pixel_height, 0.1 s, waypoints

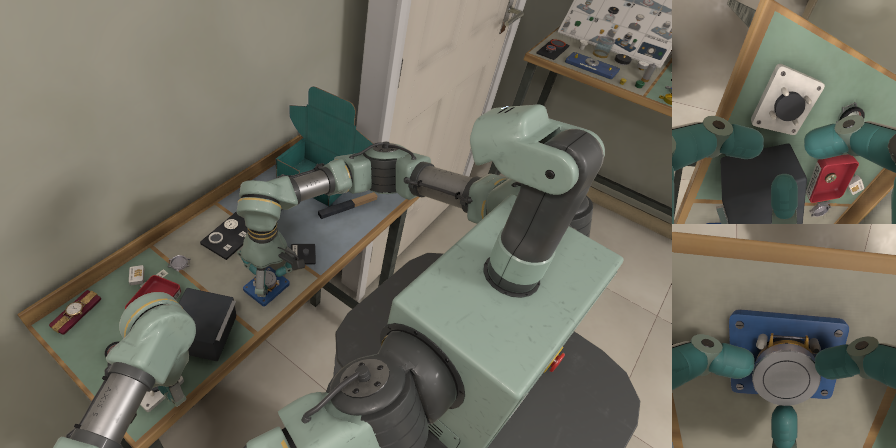R -108 888 671, 0 100 -1, -90 0 -43, 43, tips 0 -30 133, 26 15 132, -25 15 132. L -264 799 393, -26 95 19, -93 -20 -31, 31, tips 0 23 133, 20 -12 132, -20 -11 132. Base. Camera 918, 4 72 69, 100 -5 0

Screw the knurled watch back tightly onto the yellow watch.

R265278029500463500502t500499500i500499500m499501500 L154375119500500500501t500501499i501500501m500500500 B500500500
